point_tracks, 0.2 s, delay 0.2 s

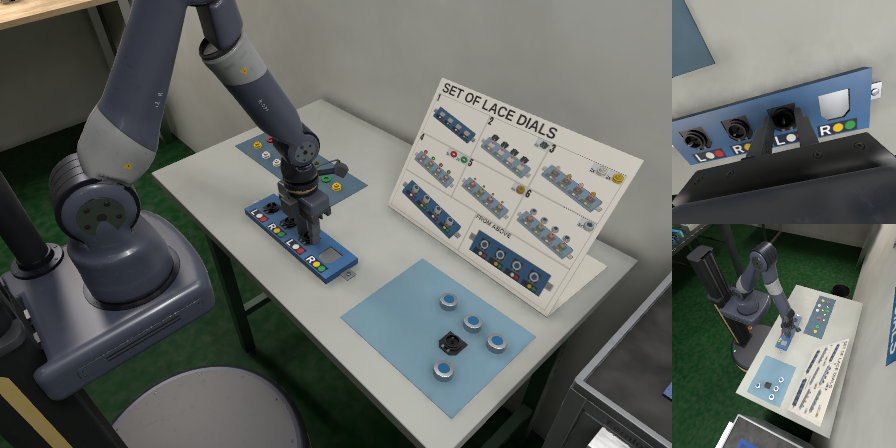R -58 21 1023, 7 75 66, 66 47 -59, 31. Base. Camera 710, -6 -75 -65
0: (301.3, 187.5, 0.944)
1: (300.2, 227.2, 1.038)
2: (315.3, 238.7, 1.008)
base: (0.000, 0.000, 0.000)

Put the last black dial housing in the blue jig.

0: (301.1, 186.2, 0.941)
1: (298.3, 224.9, 1.038)
2: (316.8, 239.0, 1.002)
